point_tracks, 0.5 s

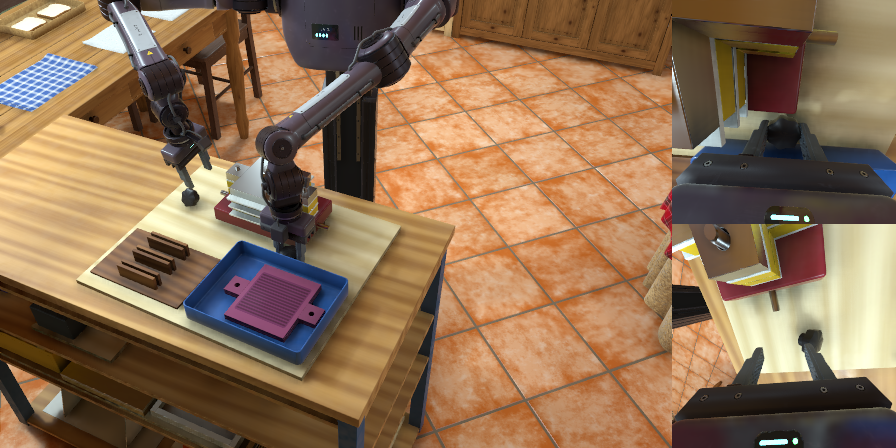R -337 -122 1601, 14 63 77, -54 70 -47, 58. L -102 69 1457, 2 74 67, 89 30 -35, 42. Base. Camera 1052, -2 -75 -67
0: (181.4, 137.4, 1.509)
1: (207.3, 162.7, 1.620)
2: (186.7, 183.8, 1.583)
10: (285.8, 213.3, 1.377)
11: (301.5, 258.4, 1.446)
12: (277.4, 249.6, 1.468)
base: (0.000, 0.000, 0.000)

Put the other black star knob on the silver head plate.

0: (163.6, 151.1, 1.483)
1: (202.3, 176.3, 1.576)
2: (172.4, 183.9, 1.589)
10: (285.9, 213.2, 1.377)
11: (299.4, 257.6, 1.448)
12: (279.5, 250.4, 1.466)
